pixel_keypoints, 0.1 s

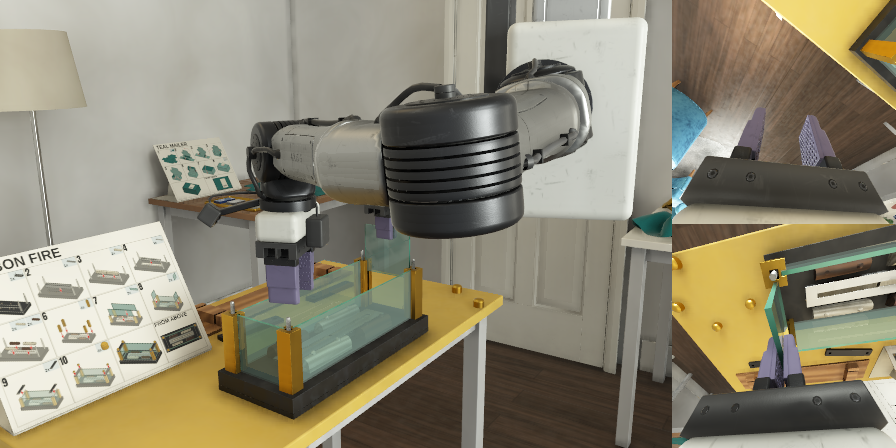R 113 19 1412, 3 97 23, -61 20 -77, 5. L -56 79 804, 2 97 23, 28 -23 93, 44. Base. Camera 1369, -3 -97 -23

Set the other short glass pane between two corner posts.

R548452505551530503547532507 L451453500 B500500500
